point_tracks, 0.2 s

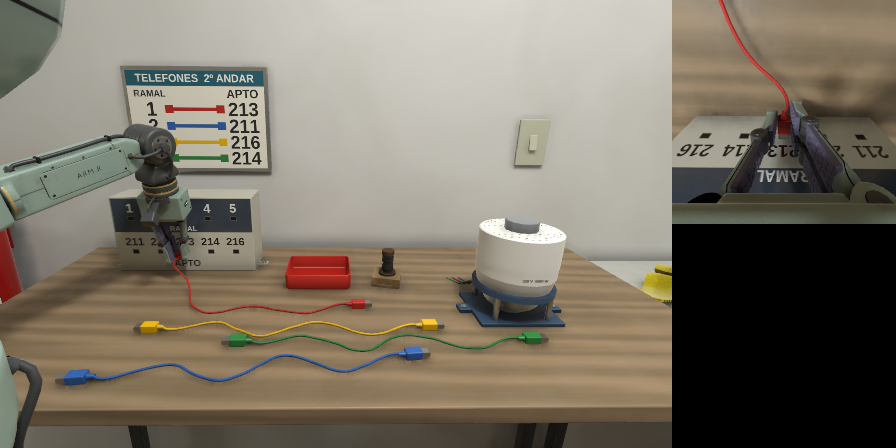R -350 61 798, -1 86 52, -100 0 -2, 16. Base. Camera 362, 1 -96 -29
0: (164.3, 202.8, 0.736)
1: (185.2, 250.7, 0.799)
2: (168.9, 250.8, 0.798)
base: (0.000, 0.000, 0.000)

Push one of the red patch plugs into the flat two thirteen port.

0: (165.9, 202.2, 0.742)
1: (182.9, 249.8, 0.804)
2: (173.8, 249.8, 0.803)
